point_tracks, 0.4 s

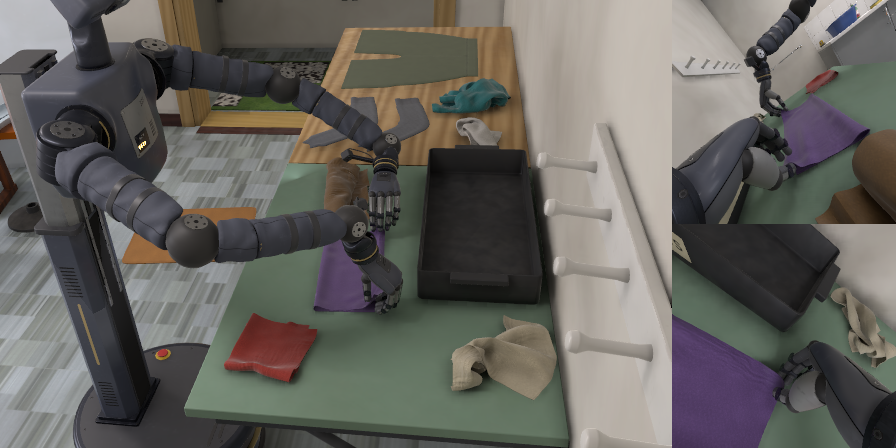R 82 159 1544, -24 72 65, 96 27 6, 9, tips 15 35 125, 21 59 125, 4 60 126, -13 58 122, -28 60 109. L 99 4 1770, -4 99 10, 10 -9 99, 12, tips 16 -34 125, 21 -61 126, 4 -59 125, -13 -59 122, -28 -61 110. Base. Camera 1019, -6 -83 -55
0: (389.6, 258.4, 1.466)
1: (366.8, 295.3, 1.543)
2: (379.9, 298.9, 1.545)
3: (0.015, 0.035, 0.125)
4: (0.021, 0.059, 0.125)
5: (0.004, 0.060, 0.126)
6: (-0.013, 0.058, 0.122)
7: (-0.028, 0.060, 0.109)
10: (377.2, 175.5, 1.759)
11: (375.5, 223.8, 1.786)
12: (375.0, 225.0, 1.755)
13: (0.016, -0.034, 0.125)
14: (0.021, -0.061, 0.126)
15: (0.004, -0.059, 0.125)
16: (-0.013, -0.059, 0.122)
17: (-0.028, -0.061, 0.110)
base: (0.000, 0.000, 0.000)

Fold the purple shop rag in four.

0: (394.8, 251.0, 1.454)
1: (368.3, 288.0, 1.530)
2: (389.5, 293.6, 1.533)
3: (0.015, 0.026, 0.125)
4: (0.021, 0.068, 0.125)
5: (0.004, 0.068, 0.126)
6: (-0.013, 0.068, 0.122)
7: (-0.028, 0.070, 0.109)
10: (379.2, 166.1, 1.762)
11: (377.4, 214.0, 1.799)
12: (376.7, 215.8, 1.751)
13: (0.015, -0.025, 0.125)
14: (0.021, -0.069, 0.126)
15: (0.004, -0.068, 0.126)
16: (-0.013, -0.069, 0.122)
17: (-0.028, -0.071, 0.109)
